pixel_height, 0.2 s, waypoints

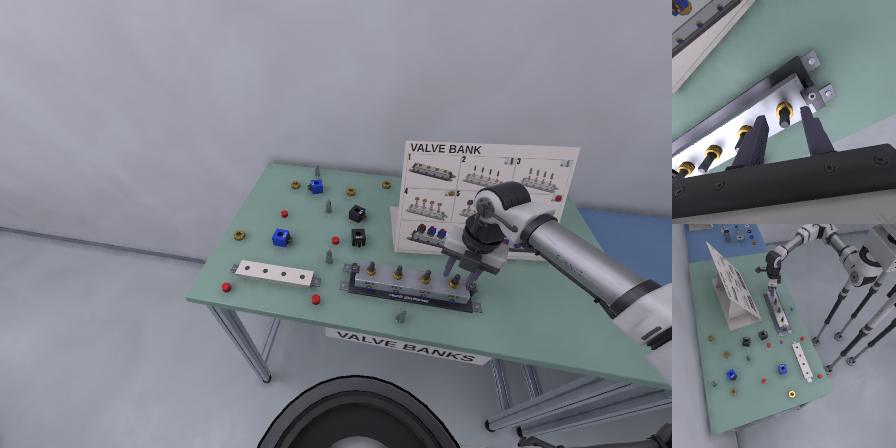R 282 534 348, 0 100 0, 86 0 -51, 39. Base. Camera 613, 0 72 69, 100 0 0

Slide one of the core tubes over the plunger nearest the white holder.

R450263113500500500501
